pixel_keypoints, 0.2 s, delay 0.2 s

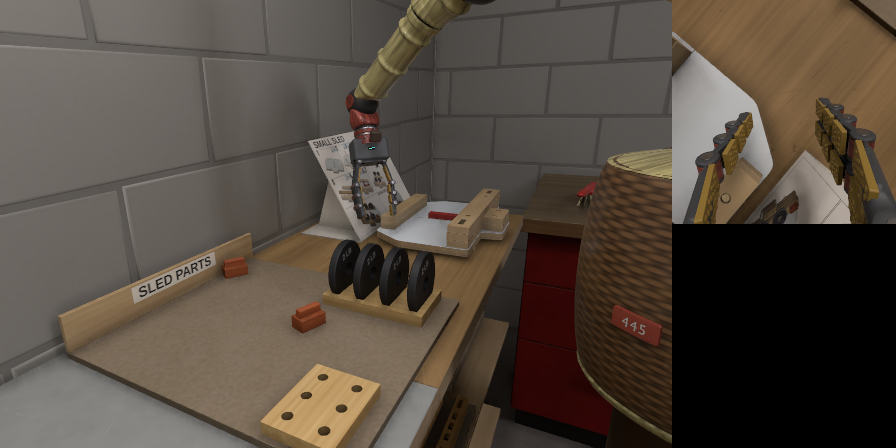R 103 -37 1088, 13 99 -9, -97 11 -21, 70. Base. Camera 390, -3 -96 -29

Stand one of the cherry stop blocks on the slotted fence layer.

R508414467536478491510490456
